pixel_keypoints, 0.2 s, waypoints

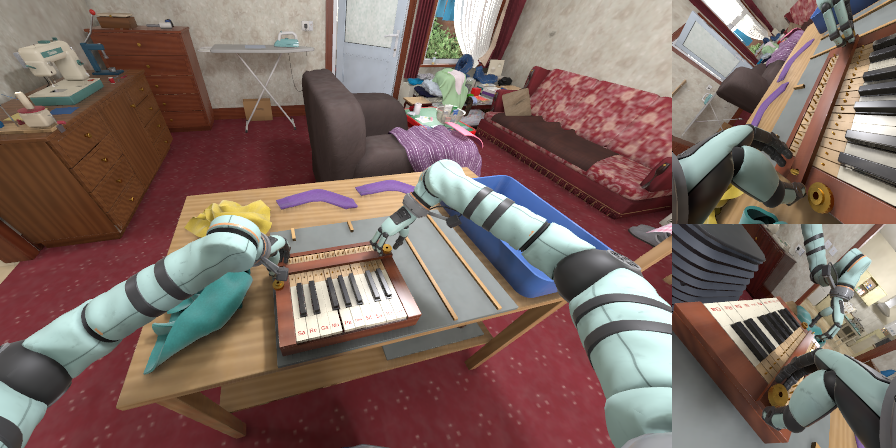R 131 61 607, -4 72 69, -95 20 -25, 31, tips 13 18 104, 20 61 105, 5 61 105. L -131 98 555, -3 73 68, -22 66 -72, 31, tips 12 -18 105, 20 -61 105, 6 -61 105. Base. Head -12 33. Camera 547, 4 -72 -69

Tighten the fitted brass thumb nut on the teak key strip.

R561481501555527509546541492t500501500i500500500m500500500 L435507498443573505442551494t500500500i500500500m500500500 B500500500 E501500
